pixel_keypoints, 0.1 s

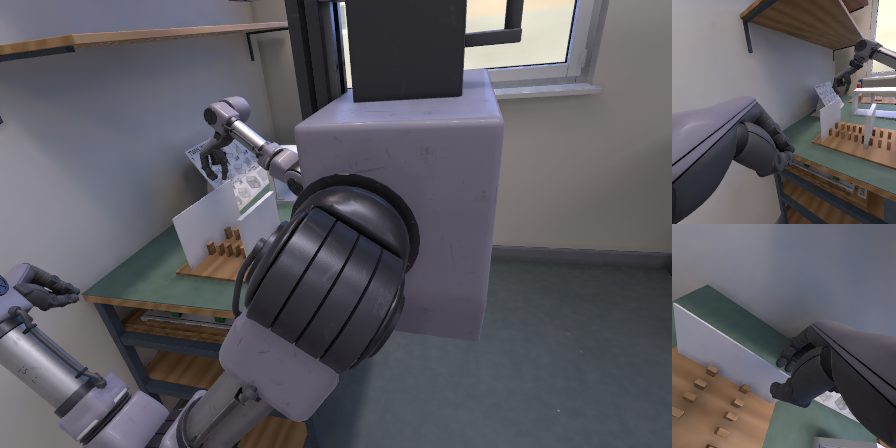R -373 -153 1170, 11 87 48, -93 -8 35, 23, tips 15 27 124, 22 65 126, 5 66 125, -11 40 66, -27 37 60. L -467 123 648, 30 34 89, 62 64 -46, 0, tips 14 -39 123, 20 -48 125, 5 -50 124, -11 -51 122, -37 -88 109. Base. Camera 1417, -11 -88 -47

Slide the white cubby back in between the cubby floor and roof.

R359379483375435485366435482t500501500i500499500m500498500r500499500l500501500 L159581499t501496499i500497500m500501500r500500500l500500500 B500500500
